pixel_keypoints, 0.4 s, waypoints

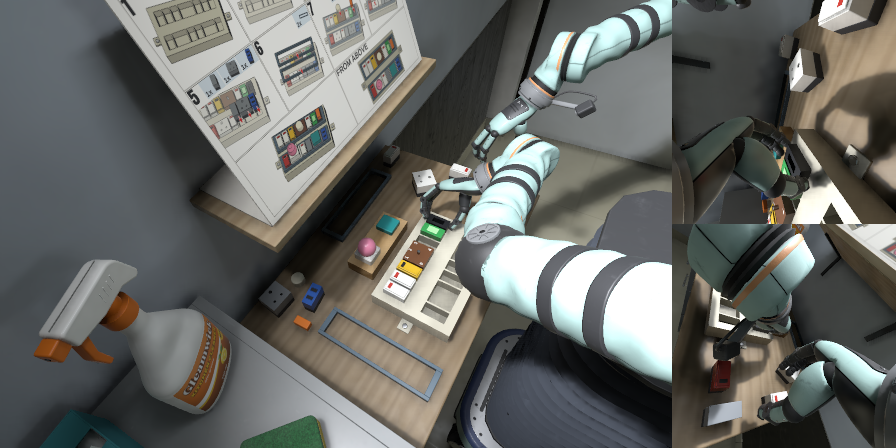R 333 -145 748, 14 60 79, -97 23 0, 52, tips 13 7 105, 18 71 106, 3 72 106. L 215 -11 756, -27 84 48, 79 47 -39, 42, tips 14 -11 104, 19 -67 106, 4 -64 105. Base. Camera 671, -14 -60 -79

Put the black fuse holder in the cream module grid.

R674319500678388500642401500t500498500i500501500m500501500 L628393461619488460586463467t499504500i499495500m500493500
